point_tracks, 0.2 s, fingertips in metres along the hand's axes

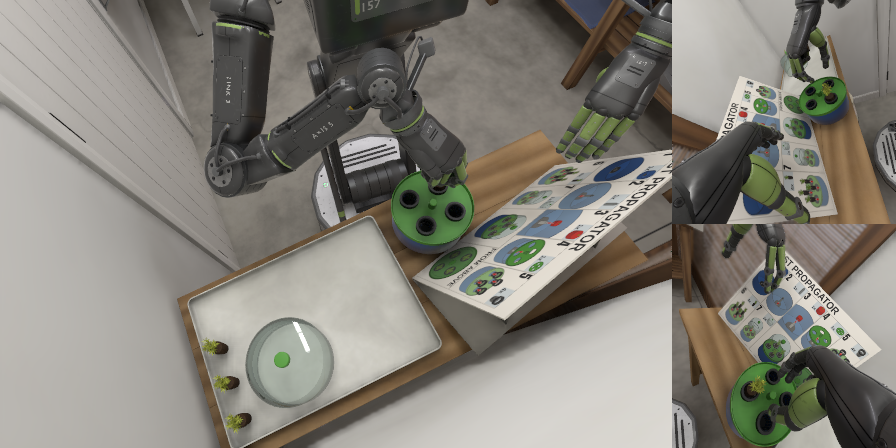R 179 -99 700, 11 33 94, 83 49 -27, 39, tips 15 20 125, 24 74 125, 6 74 125, -10 40 66, -21 39 60. L 422 -171 667, 10 37 92, 60 -76 24, 96, tips 15 12 123, 21 -106 124, 4 -106 125, -13 -107 122, -28 -104 102. Base. Camera 811, -9 -37 -93
0: (444.3, 131.4, 0.588)
1: (419.8, 161.0, 0.708)
2: (449.0, 175.8, 0.692)
3 thumb: (0.015, 0.020, 0.125)
4 index: (0.024, 0.074, 0.125)
5 middle: (0.006, 0.074, 0.125)
6 ring: (-0.010, 0.040, 0.066)
7 little: (-0.021, 0.039, 0.060)
10: (620.7, 72.6, 0.556)
11: (595.1, 100.5, 0.681)
12: (564.7, 147.6, 0.653)
13 thumb: (0.015, 0.012, 0.123)
14 index: (0.021, -0.106, 0.124)
15 middle: (0.004, -0.106, 0.125)
16 ring: (-0.013, -0.107, 0.122)
17 little: (-0.028, -0.104, 0.102)
base: (0.000, 0.000, 0.000)

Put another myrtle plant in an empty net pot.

0: (418.4, 147.7, 0.576)
1: (398.9, 173.5, 0.697)
2: (425.9, 191.6, 0.680)
7 little: (-0.022, 0.039, 0.059)
10: (620.0, 72.5, 0.556)
11: (594.6, 100.4, 0.680)
12: (564.1, 147.5, 0.652)
